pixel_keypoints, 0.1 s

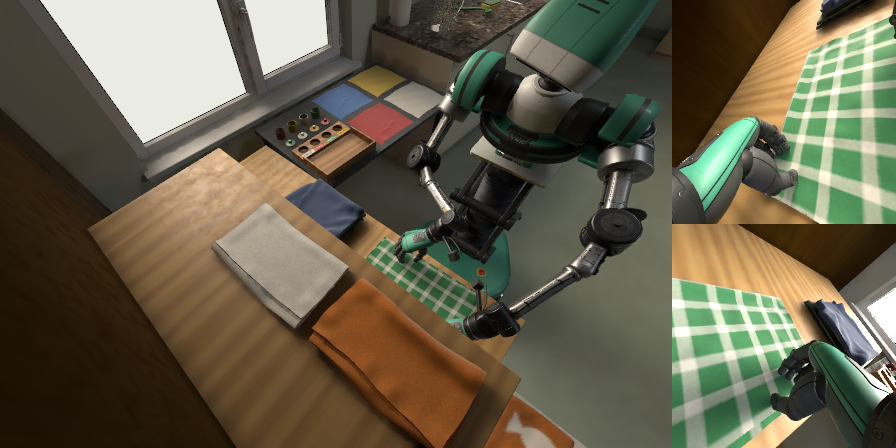R 252 121 1040, 3 59 81, -100 2 3, 29, tips 15 25 124, 21 69 125, 4 69 125, -13 69 122, -28 71 109. L 293 331 888, 1 58 81, 100 -3 1, 30, tips 15 -24 125, 21 -69 125, 4 -69 125, -12 -70 122, -28 -72 110. Base. Camera 949, -6 -58 -81

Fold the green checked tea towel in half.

R578523501577551501566551501t500500500i500500500m500500500l500499500 L610647501608666501588667501t500500500i500499500m500499500l500501499 B500500500
